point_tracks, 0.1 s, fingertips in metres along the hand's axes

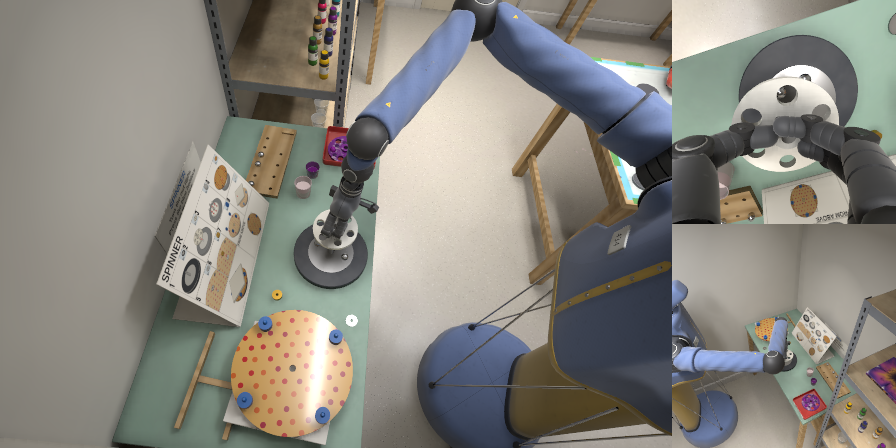R 7 5 1154, -17 53 83, -43 72 -54, 8, tips 0 -18 159, 15 -1 152, -15 27 164. Base. Camera 1114, 6 -52 -85
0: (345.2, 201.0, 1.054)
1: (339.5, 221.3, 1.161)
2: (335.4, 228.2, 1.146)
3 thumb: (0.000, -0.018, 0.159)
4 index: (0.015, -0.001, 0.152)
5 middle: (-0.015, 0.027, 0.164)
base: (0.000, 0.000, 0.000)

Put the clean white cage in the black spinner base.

0: (343.5, 211.9, 1.047)
1: (337.3, 232.7, 1.151)
2: (333.6, 237.5, 1.140)
3 thumb: (0.000, 0.000, 0.148)
5 middle: (-0.015, -0.006, 0.144)
base: (0.000, 0.000, -0.001)
